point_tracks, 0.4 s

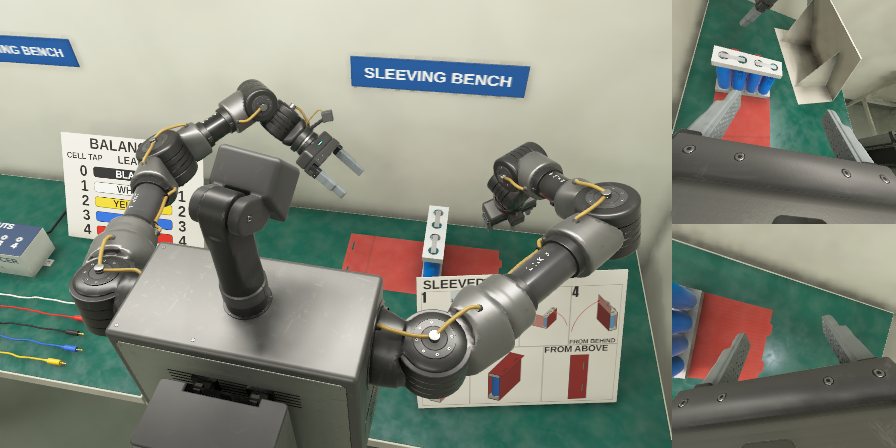R 416 -14 1401, 25 30 92, 90 -42 -10, 87. L 31 -101 1335, 76 65 6, -40 53 -75, 97. Base. Camera 1185, -6 -70 -71
0: (508.4, 200.5, 1.290)
1: (486.4, 226.4, 1.406)
2: (527.6, 208.0, 1.395)
10: (309.1, 145.1, 1.328)
11: (338.7, 191.7, 1.291)
12: (357.9, 167.9, 1.379)
base: (0.000, 0.000, 0.000)

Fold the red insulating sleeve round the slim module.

0: (528.0, 199.2, 1.304)
1: (508.9, 235.4, 1.404)
2: (543.1, 209.4, 1.411)
10: (332.1, 169.5, 1.367)
11: (355.4, 219.8, 1.345)
12: (369.8, 198.1, 1.435)
